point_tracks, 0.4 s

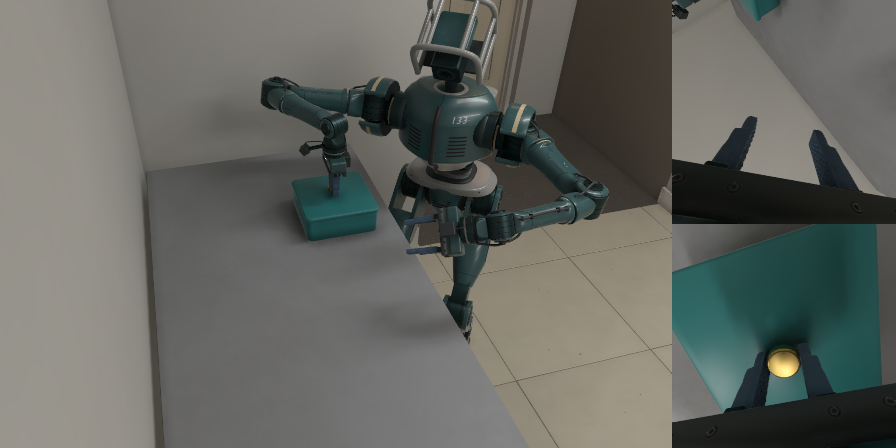R -6 -105 1856, -1 80 61, -22 -59 77, 33. L 179 31 1500, -93 12 34, 6 98 -20, 60. Base. Camera 1131, 0 -80 -60
0: (333.3, 152.4, 1.784)
1: (335.1, 192.4, 1.836)
2: (331.1, 182.7, 1.877)
10: (460.1, 229.8, 1.460)
11: (411.2, 252.4, 1.492)
12: (408.5, 219.5, 1.508)
base: (0.000, 0.000, 0.000)

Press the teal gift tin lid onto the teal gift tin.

0: (333.7, 152.0, 1.783)
1: (336.4, 194.7, 1.825)
2: (330.5, 179.9, 1.886)
10: (460.2, 229.7, 1.460)
11: (411.3, 252.3, 1.492)
12: (408.5, 219.4, 1.508)
